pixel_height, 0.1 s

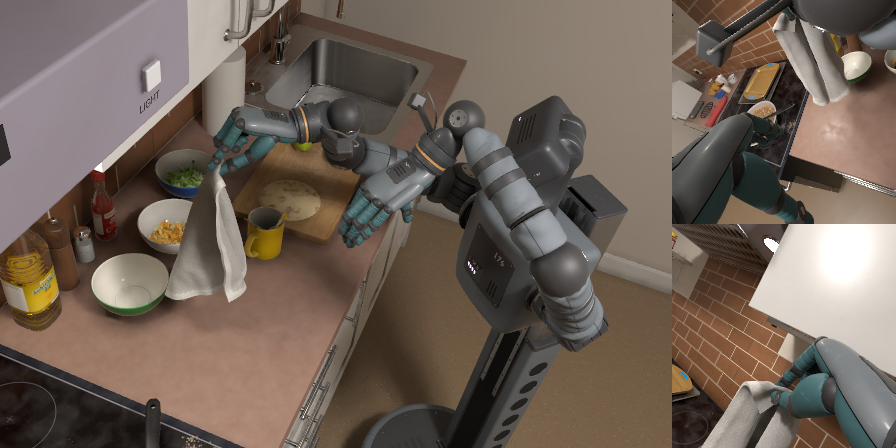R -103 687 857, -64 70 -32, -71 -70 -8, 0, tips 15 39 125, 16 54 126, 6 45 63, -10 43 56, -22 42 50. L 160 749 823, 0 100 0, 91 0 41, 96, tips 15 12 123, 21 -106 124, 4 -106 125, -13 -107 122, -28 -104 102. Camera 1116, 8 68 73, 99 -12 0

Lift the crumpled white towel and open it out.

R217165429500500500501t503532485i507467483m500500501r500500500l501499501 L376223367500500500500
